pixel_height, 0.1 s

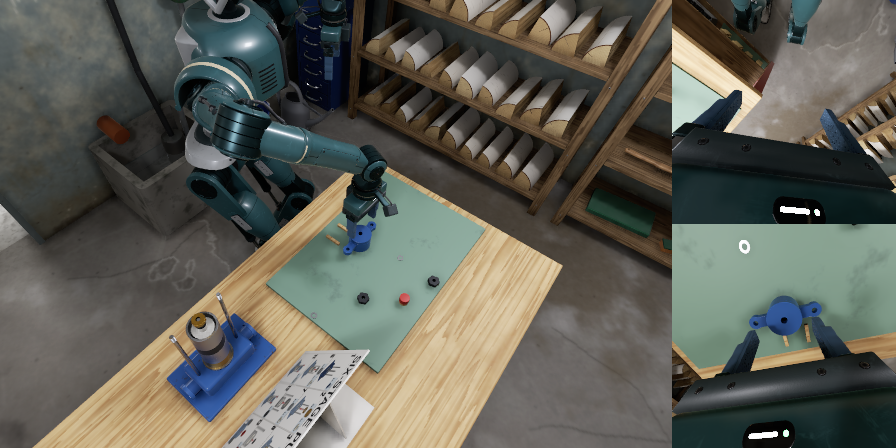R 85 833 641, 0 100 0, -64 0 -77, 75. L 6 665 1083, 0 100 0, 16 0 99, 110. Base. Camera 937, 2 79 61, 100 -2 0

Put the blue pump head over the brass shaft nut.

R361223102500500500500 B500500500
